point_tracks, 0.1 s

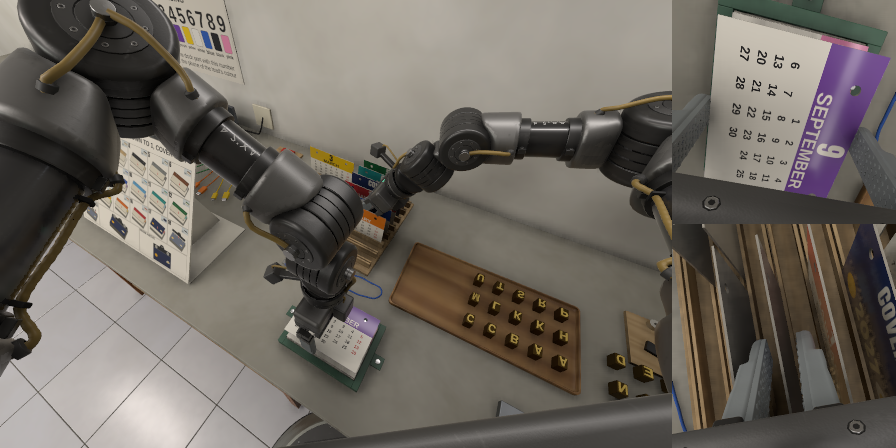R 70 -47 688, -47 28 84, 55 -65 53, 20. L -17 181 526, 0 65 76, 50 -66 56, 104. Base. Head -6 50. Camera 587, 0 -65 -76
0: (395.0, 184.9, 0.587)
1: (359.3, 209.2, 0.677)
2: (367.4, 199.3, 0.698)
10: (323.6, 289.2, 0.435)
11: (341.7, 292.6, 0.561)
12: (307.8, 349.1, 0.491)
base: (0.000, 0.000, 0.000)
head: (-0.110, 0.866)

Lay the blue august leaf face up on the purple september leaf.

0: (395.0, 185.3, 0.588)
1: (361.4, 206.9, 0.683)
2: (365.4, 202.0, 0.694)
10: (323.8, 291.2, 0.440)
11: (340.9, 295.3, 0.565)
12: (309.1, 348.6, 0.498)
head: (-0.111, 0.866)
